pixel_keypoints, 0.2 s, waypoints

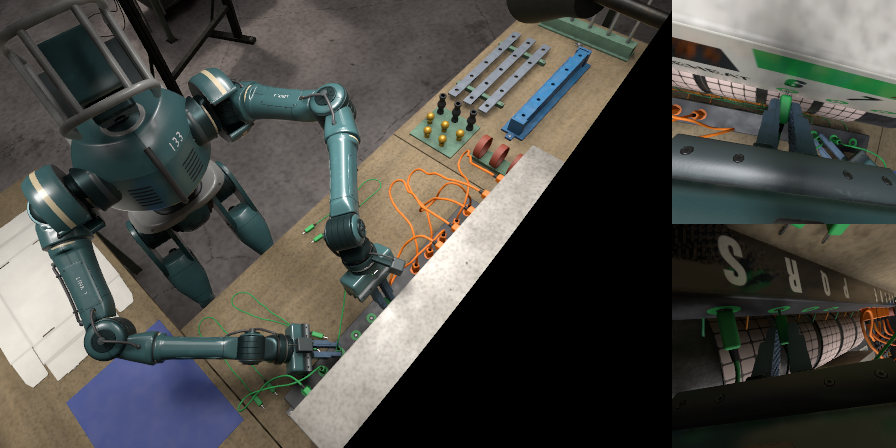R -2 308 1042, 90 14 41, -10 -86 51, 11. L 107 163 898, 44 71 55, -68 66 -31, 11. Base. Camera 1134, -9 -50 -86

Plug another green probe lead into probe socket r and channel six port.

R455689520500696525499684519 L534566495554629494560618490 B500500500
